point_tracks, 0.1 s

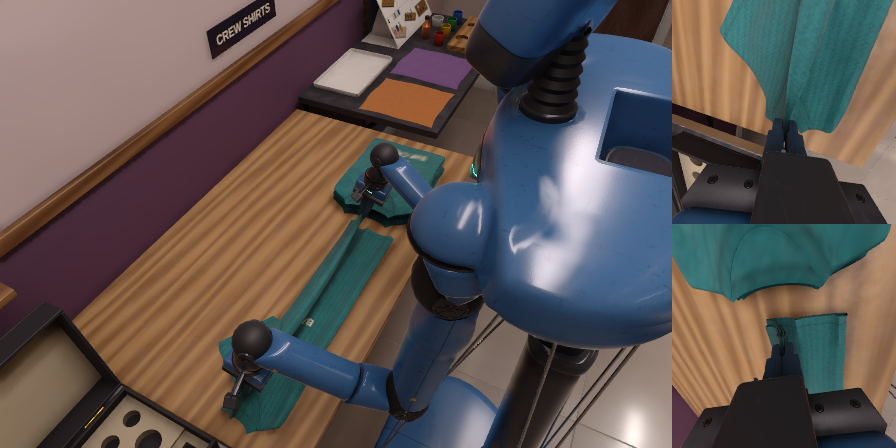R 84 -39 1510, -19 61 77, 87 47 -16, 5. L -199 354 1127, -19 61 77, 87 47 -16, 7. Base. Camera 1144, -3 -71 -70
0: (373.6, 182.4, 1.418)
1: (359.9, 207.8, 1.512)
2: (367.3, 211.7, 1.508)
10: (247.7, 362.0, 1.035)
11: (249.9, 387.1, 1.125)
12: (239.5, 380.6, 1.130)
base: (0.000, 0.000, 0.000)

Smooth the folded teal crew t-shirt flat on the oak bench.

0: (375.5, 183.0, 1.416)
1: (361.0, 208.1, 1.511)
2: (368.9, 212.3, 1.507)
10: (249.5, 362.7, 1.033)
11: (250.9, 387.6, 1.123)
12: (240.9, 381.4, 1.128)
